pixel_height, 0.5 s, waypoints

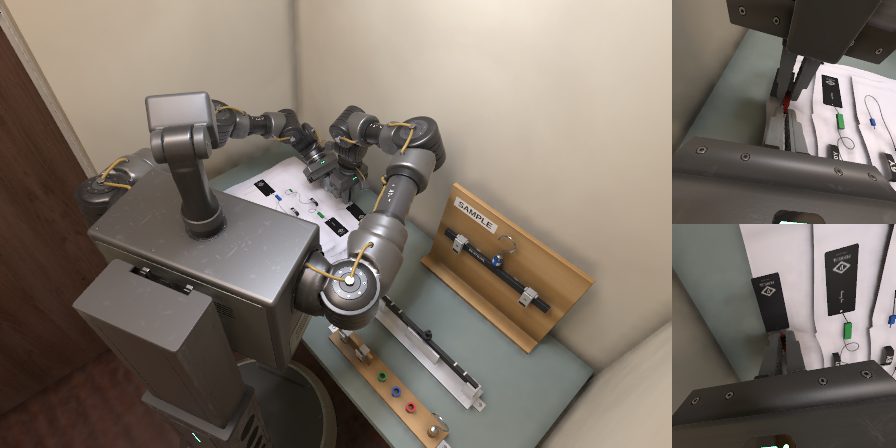R 65 962 905, 0 100 0, -76 0 -65, 8. L 38 972 936, 56 53 -64, -75 0 -66, 5. Base. Camera 1005, 2 77 64, 100 -3 0

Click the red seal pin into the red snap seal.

R345197043501500501492 L336191033500500499495 B500500500
